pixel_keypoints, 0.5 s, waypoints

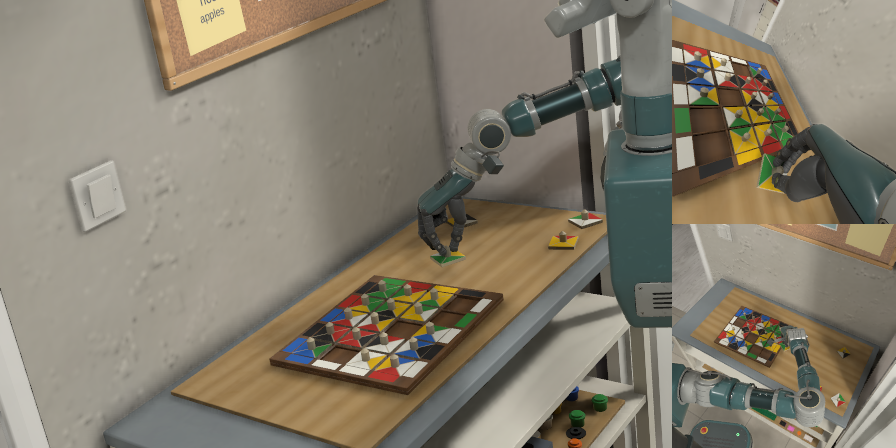R 199 40 1904, 16 92 37, -98 18 -3, 5, tips 16 34 125, 24 55 126, 6 55 126, -10 42 58, -22 41 53. Base. Camera 1691, -16 -92 -37

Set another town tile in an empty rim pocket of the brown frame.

R596486436609579440600585435t501507498i499496499m500497499r500500500l501500500 B500500500
